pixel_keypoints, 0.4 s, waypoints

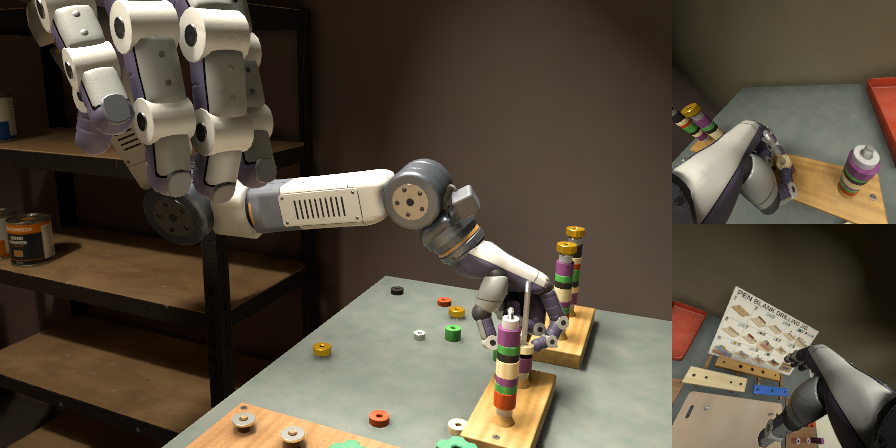R -73 -34 257, 0 97 25, 69 18 -70, 96, tips 15 -12 123, 21 106 124, 4 106 125, -13 107 122, -28 104 102. L 214 151 724, 6 99 -11, -99 5 -16, 8, tips 18 -30 106, 18 -63 108, 7 -45 63, -10 -42 56, -22 -42 51. Camera 387, 0 -97 -25

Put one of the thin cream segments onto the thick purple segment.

R293062502259361502400400501 L674542500676698502693696500t500498499i500505498m500501500r500500500l500500500
